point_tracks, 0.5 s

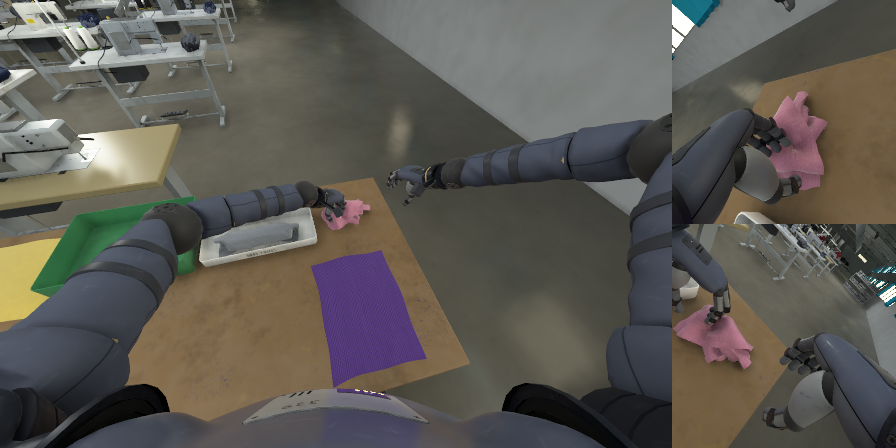R 206 -100 740, -9 49 87, -53 -77 37, 60, tips 15 9 125, 21 84 126, 4 85 125, -13 85 122, -27 86 109. L -1 -35 815, 5 57 82, -60 67 -43, 39, tips 15 -20 124, 21 -73 125, 4 -74 126, -13 -74 122, -27 -76 109. Base. Head 0 52. Camera 685, 0 -61 -79
0: (411.5, 167.3, 0.636)
1: (405.0, 201.7, 0.725)
2: (389.8, 184.3, 0.755)
3: (0.015, 0.009, 0.125)
4: (0.021, 0.084, 0.126)
5: (0.004, 0.085, 0.125)
6: (-0.013, 0.085, 0.122)
7: (-0.027, 0.086, 0.109)
10: (332.7, 190.8, 0.716)
11: (329.7, 218.7, 0.803)
12: (339.5, 208.2, 0.828)
13: (0.015, -0.020, 0.124)
14: (0.021, -0.073, 0.125)
15: (0.004, -0.074, 0.126)
16: (-0.013, -0.074, 0.122)
17: (-0.027, -0.076, 0.109)
base: (0.000, 0.000, 0.000)
head: (-0.002, 0.909)

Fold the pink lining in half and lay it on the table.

0: (411.5, 167.3, 0.636)
1: (405.1, 201.6, 0.725)
2: (389.8, 184.3, 0.755)
4: (0.021, 0.084, 0.125)
7: (-0.027, 0.087, 0.109)
10: (332.9, 198.7, 0.747)
11: (329.4, 224.3, 0.835)
12: (341.0, 215.0, 0.856)
13: (0.015, -0.019, 0.124)
14: (0.021, -0.074, 0.125)
15: (0.004, -0.074, 0.125)
base: (0.000, 0.000, 0.001)
